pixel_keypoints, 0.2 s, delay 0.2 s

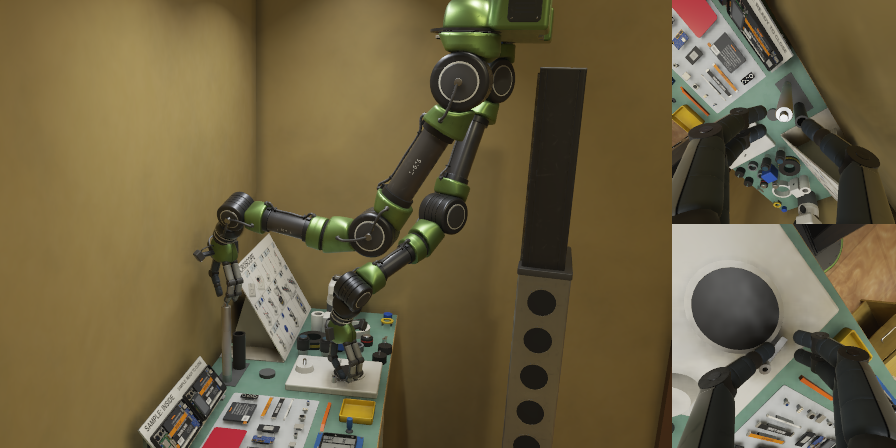R 28 390 1653, 14 99 5, 65 -5 -76, 20, tips 0 -19 145, 12 19 147, -12 18 146. L -284 177 1634, 1 98 20, -66 -15 74, 38, tips 0 28 146, 12 -27 147, -12 -27 147. Base. Camera 1591, 3 -97 -23

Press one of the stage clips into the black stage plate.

R504648496504714498517717495t500499500i500500500m500500500 L387534500t500500500i500500500m500500500 B500500500
